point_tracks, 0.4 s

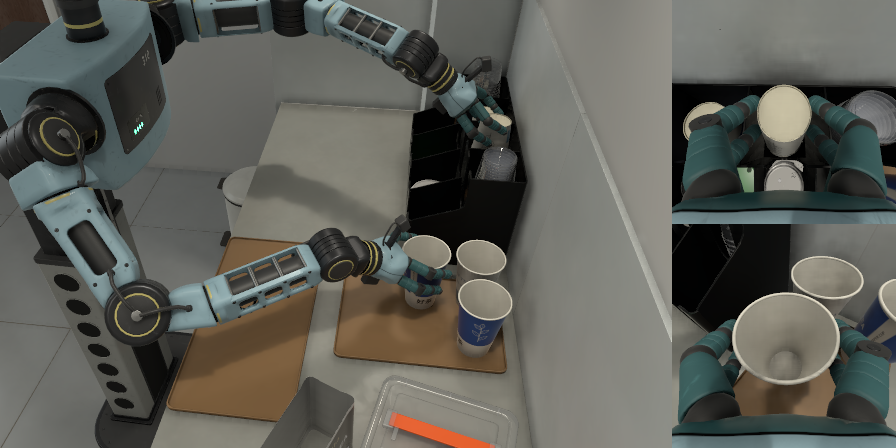R 164 73 1043, 77 10 63, 46 59 -66, 91, tips 19 -53 131, 19 54 131, -19 54 131, -19 -54 132. L 316 -198 1130, 75 55 36, -13 66 -74, 48, tips 19 32 131, 19 -32 131, -19 -34 131, -19 34 131. Base. Camera 855, 0 -74 -67
0: (376.2, 257.9, 0.968)
1: (406.4, 243.8, 1.080)
2: (439.9, 281.5, 1.007)
3: (0.019, -0.053, 0.131)
4: (0.019, 0.054, 0.131)
5: (-0.019, 0.054, 0.131)
6: (-0.019, -0.054, 0.132)
10: (450.9, 87.4, 1.087)
11: (492.4, 134.2, 1.105)
12: (489.8, 116.5, 1.155)
13: (0.019, 0.032, 0.131)
14: (0.019, -0.032, 0.131)
15: (-0.019, -0.034, 0.131)
16: (-0.019, 0.034, 0.131)
base: (0.000, 0.000, 0.000)

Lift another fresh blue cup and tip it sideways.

0: (376.0, 257.9, 0.968)
1: (408.2, 246.0, 1.075)
2: (437.5, 279.0, 1.011)
3: (0.019, -0.045, 0.131)
4: (0.019, 0.045, 0.131)
5: (-0.019, 0.045, 0.131)
6: (-0.019, -0.045, 0.132)
10: (450.9, 87.4, 1.087)
11: (492.9, 137.0, 1.098)
12: (489.5, 113.9, 1.163)
13: (0.019, 0.045, 0.131)
14: (0.019, -0.044, 0.131)
15: (-0.019, -0.046, 0.131)
16: (-0.019, 0.046, 0.131)
